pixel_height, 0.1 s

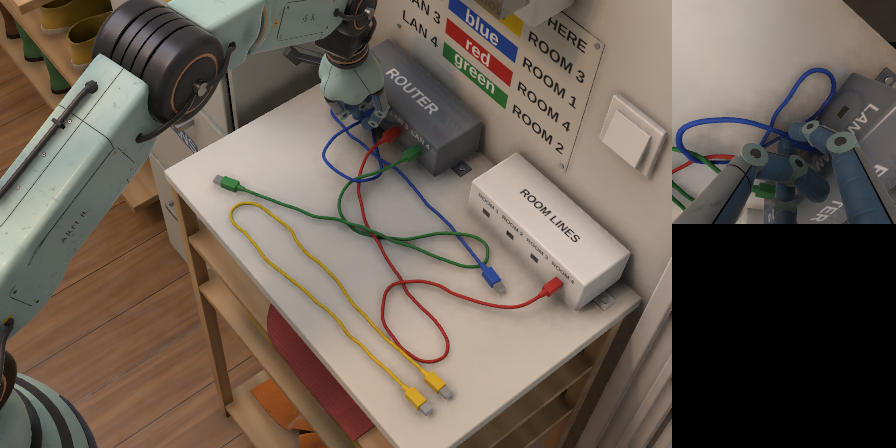R 31 1108 977, 10 99 8, 79 -13 60, 21, tips 0 28 100, 10 8 147, -11 9 149. Base. Camera 1149, 0 82 58, 100 0 0

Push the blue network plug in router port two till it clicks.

R358118041500500500491t500500501i499495499m501496497 B500500500
